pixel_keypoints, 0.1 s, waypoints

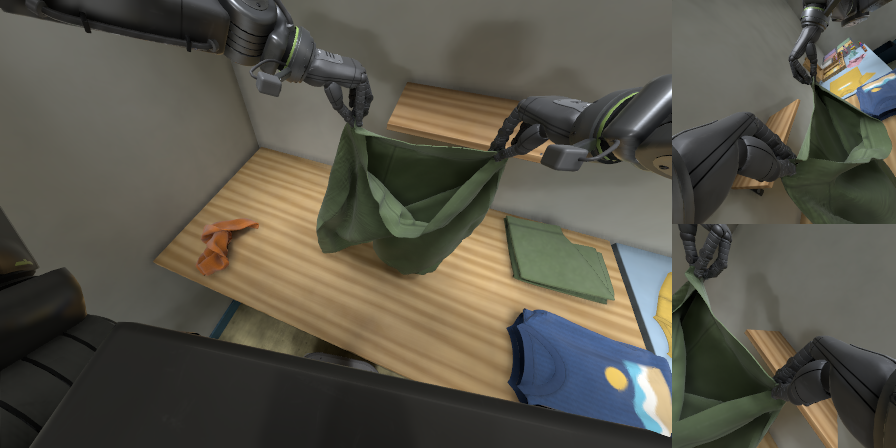R 249 -112 342, -2 26 96, -6 -96 26, 0, tips 11 33 105, 19 42 105, 4 47 106, -11 39 102, -24 40 92. L 36 -182 392, 33 49 80, -93 31 20, 0, tips 10 -33 105, 18 -42 105, 3 -45 106, -10 -38 102, -23 -40 92. Base. Head 10 55. Camera 743, 0 -57 -82

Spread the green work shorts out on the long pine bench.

R752277474666393483661376483t505531485i496483491m500491495r500500500l500500500 L495216483514341487525334486t505470485i498516493m502509496r500500499l500499500 B500500500 E498496
